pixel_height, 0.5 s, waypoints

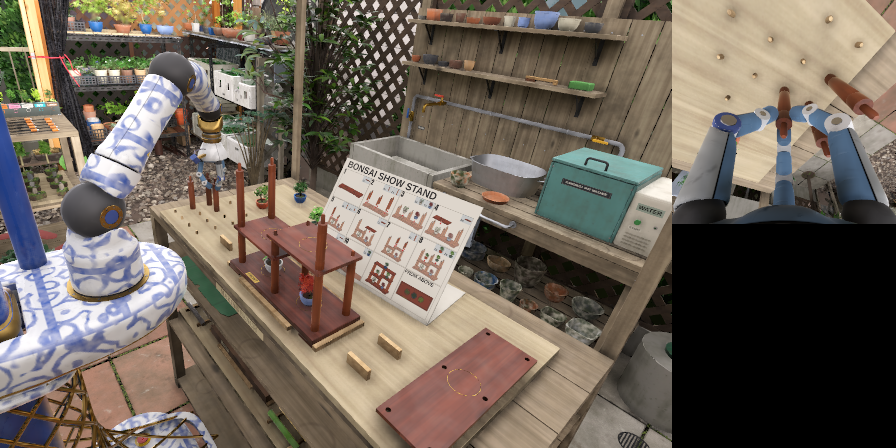R -361 526 1241, 1 100 0, -65 1 76, 16, tips 0 -16 146, 14 8 146, -14 8 146. Base. Camera 640, 4 46 89, 100 -8 0

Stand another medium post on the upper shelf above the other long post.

R214184114500500500484t500517491i479489487m521489487 B500500500
